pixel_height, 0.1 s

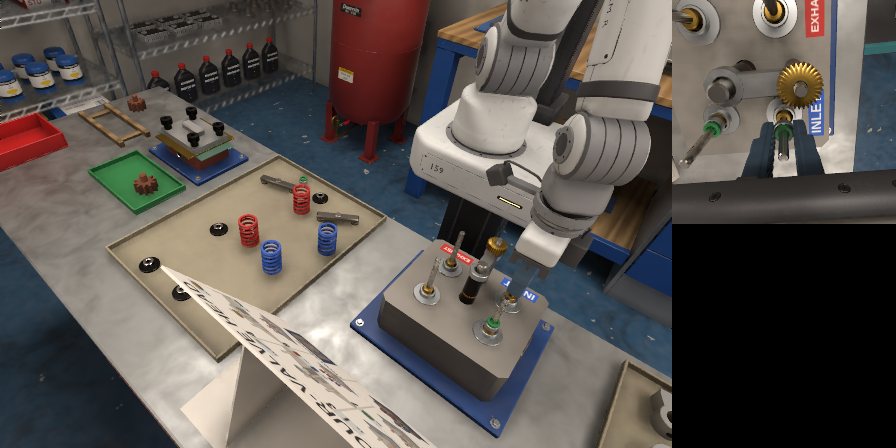R 291 435 360, 0 100 0, 65 0 76, 17. Base. Camera 570, 4 68 73, 100 -6 0

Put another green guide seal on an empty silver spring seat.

R515289117500500499515
